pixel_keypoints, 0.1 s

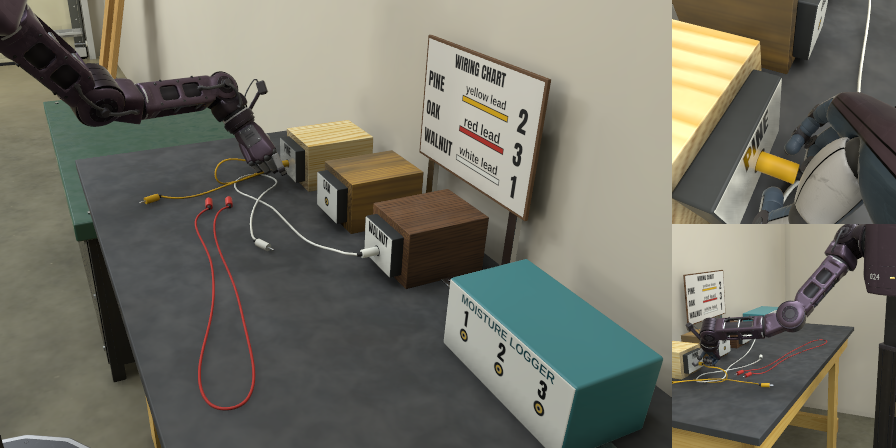R -116 -118 1402, 41 56 72, 39 60 -70, 19, tips 14 17 90, 14 60 91, 6 37 56, -8 35 49, -18 34 45. Base. Camera 586, 2 -89 -46

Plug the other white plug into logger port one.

R416357498441407497446420500t499502500i500501500m500500504r500499504l500499504
